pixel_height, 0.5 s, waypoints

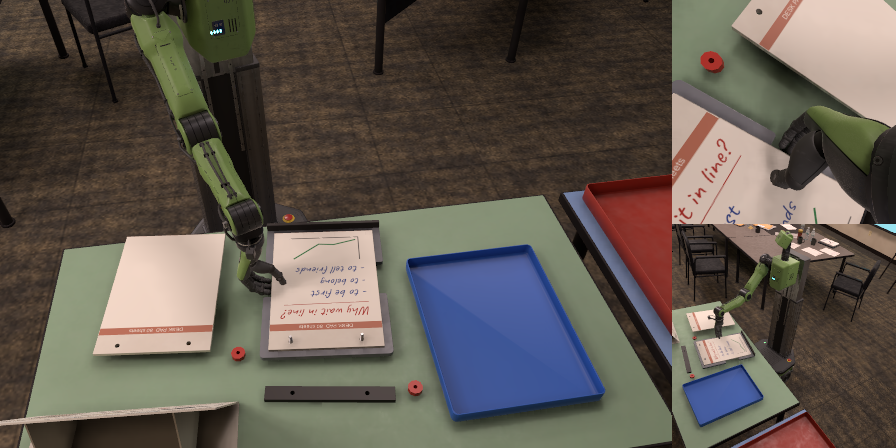R -163 1131 910, 65 76 -2, -76 65 2, 35, tips 15 21 124, 21 72 125, 4 72 125, -13 73 122. Base. Camera 1170, -1 71 70, 100 1 0

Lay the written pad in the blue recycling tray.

R283285036500500498499t500500500i500499500m500499500r500500500 B500500500
